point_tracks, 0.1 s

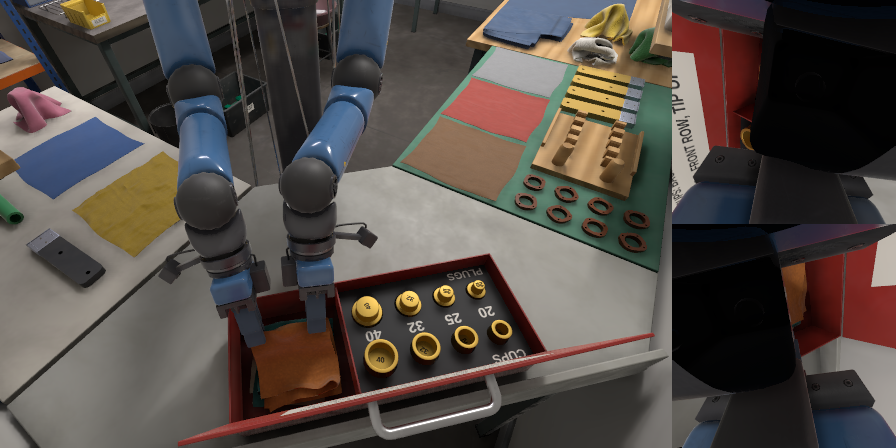R -125 171 556, 19 90 39, 16 36 -92, 5. L -32 155 568, 3 93 37, -17 -36 92, 4. Base. Camera 625, -2 -64 -77
0: (230.4, 267.5, 0.509)
1: (254.6, 328.7, 0.567)
2: (253.8, 338.9, 0.544)
10: (311.2, 252.9, 0.524)
11: (314.1, 316.6, 0.579)
12: (315.9, 325.7, 0.557)
base: (0.000, 0.000, 0.000)

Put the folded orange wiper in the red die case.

0: (230.9, 269.4, 0.511)
1: (255.4, 326.5, 0.576)
2: (254.7, 338.2, 0.552)
10: (311.7, 255.1, 0.524)
11: (314.3, 316.3, 0.584)
12: (315.9, 324.7, 0.565)
